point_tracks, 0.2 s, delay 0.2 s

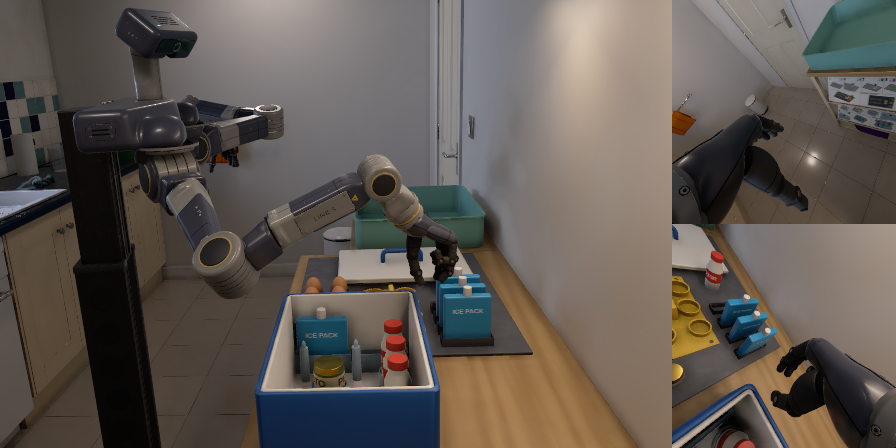R 179 100 1133, 5 97 25, 90 -15 42, 28, tips 15 25 124, 23 68 126, 7 69 125, -10 40 66, -21 39 60. L -389 -199 2058, 4 96 26, -58 24 -78, 96, tips 15 12 123, 21 -106 124, 4 -106 125, -13 -107 122, -28 -104 102. Base. Camera 612, -4 -96 -27
0: (428.3, 214.5, 1.103)
1: (418.3, 278.1, 1.123)
2: (439.4, 273.2, 1.143)
3: (0.015, 0.025, 0.124)
4: (0.023, 0.068, 0.126)
5: (0.007, 0.069, 0.125)
6: (-0.010, 0.040, 0.066)
7: (-0.021, 0.039, 0.060)
10: (219.4, 130.5, 2.026)
11: (210.1, 168.2, 2.013)
12: (234.7, 162.7, 2.103)
13: (0.015, 0.012, 0.123)
14: (0.021, -0.106, 0.124)
15: (0.004, -0.106, 0.125)
16: (-0.013, -0.107, 0.122)
17: (-0.028, -0.104, 0.102)
base: (0.000, 0.000, 0.000)

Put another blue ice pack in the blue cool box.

0: (443.2, 206.0, 1.180)
1: (430.2, 262.7, 1.217)
2: (452.4, 260.2, 1.225)
4: (0.023, 0.068, 0.125)
5: (0.007, 0.068, 0.125)
6: (-0.011, 0.040, 0.066)
7: (-0.021, 0.039, 0.059)
10: (219.4, 130.6, 2.027)
11: (210.2, 168.3, 2.013)
12: (234.7, 162.8, 2.103)
